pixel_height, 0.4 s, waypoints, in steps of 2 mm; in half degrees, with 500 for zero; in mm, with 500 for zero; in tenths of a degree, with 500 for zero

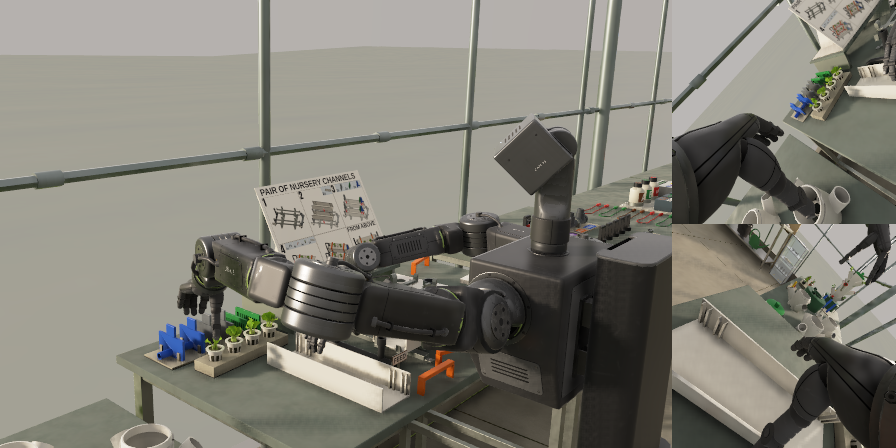R 18 639 1465, 1 100 0, -66 0 -75, 81, tips 13 -27 93, 18 105 94, 3 106 95, -11 106 91, -25 102 74. L -224 488 1210, -6 99 12, 47 14 -87, 81, tips 13 10 103, 18 -89 104, 3 -90 105, -11 -90 102, -24 -88 86. Base. Camera 1545, 0 24 97, 100 -2 0

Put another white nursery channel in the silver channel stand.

R337346450500500501500t500500500i500499500m500500500r500500500l500500500 L207321528 B500500500
